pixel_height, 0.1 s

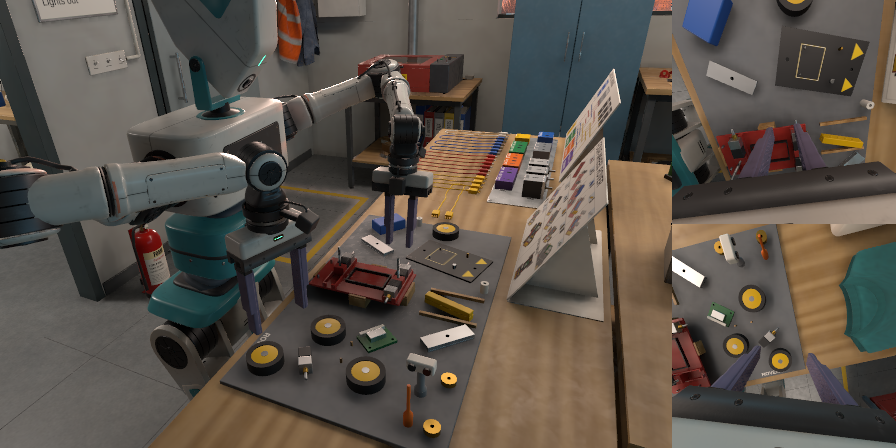R -122 490 639, -1 100 0, -73 -1 -68, 85. L 120 552 975, -5 99 -12, 90 0 -43, 37. Base. Camera 658, -2 46 89, 100 5 0

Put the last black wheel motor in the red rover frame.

R289322131499531499469 L395219129505500498500 B500500500
